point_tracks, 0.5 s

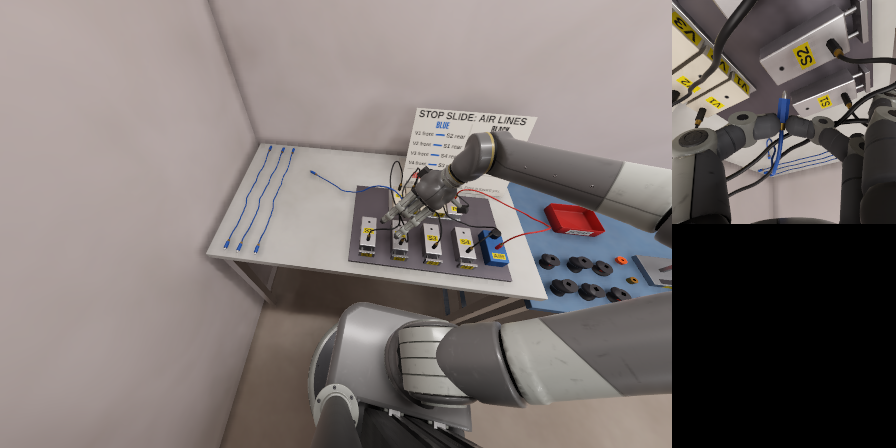R 230 -50 724, -35 37 86, -62 60 -50, 4, tips 0 -16 159, 30 103 174, 0 12 161, -30 94 176. Base. Head 13 57. Camera 1546, 0 -54 -84
0: (433.0, 188.8, 0.620)
1: (407.9, 205.3, 0.730)
2: (404.4, 209.5, 0.718)
3: (0.000, -0.016, 0.159)
4: (0.030, 0.103, 0.174)
5: (0.000, 0.012, 0.161)
6: (-0.030, 0.094, 0.176)
base: (0.000, 0.000, 0.000)
head: (0.220, 0.997)

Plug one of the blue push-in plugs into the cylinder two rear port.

0: (429.8, 202.0, 0.657)
1: (402.8, 212.5, 0.765)
2: (400.1, 216.0, 0.755)
3: (0.000, 0.003, 0.146)
4: (0.030, 0.107, 0.171)
5: (0.000, -0.017, 0.140)
6: (-0.030, 0.095, 0.177)
